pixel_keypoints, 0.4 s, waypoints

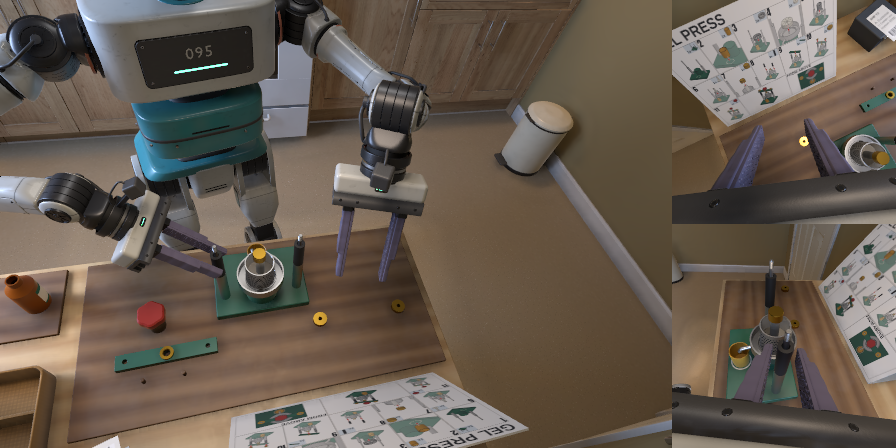R -225 71 758, 71 43 56, -3 81 -58, 34. L 42 72 648, -14 86 48, -99 -13 -6, 58. Base. Camera 860, 12 -58 -81

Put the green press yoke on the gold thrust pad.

R279520438351538450344581443 L539467500 B500500500
